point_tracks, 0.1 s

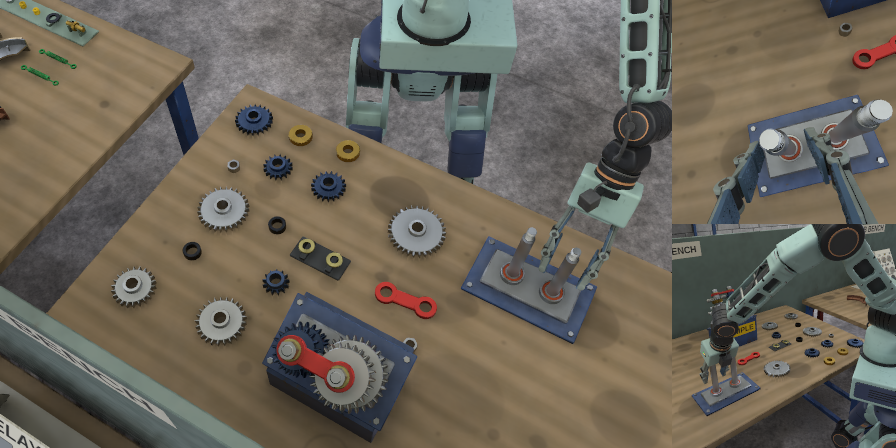R 396 76 1153, -23 81 54, -86 -43 27, 56. Base. Camera 1131, 0 -52 -85
0: (595.7, 210.2, 1.088)
1: (586.4, 277.2, 1.142)
2: (544.3, 257.6, 1.163)
base: (0.000, 0.000, 0.000)

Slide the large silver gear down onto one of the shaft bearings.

0: (606.5, 192.2, 1.043)
1: (596.1, 262.7, 1.098)
2: (552.2, 242.5, 1.119)
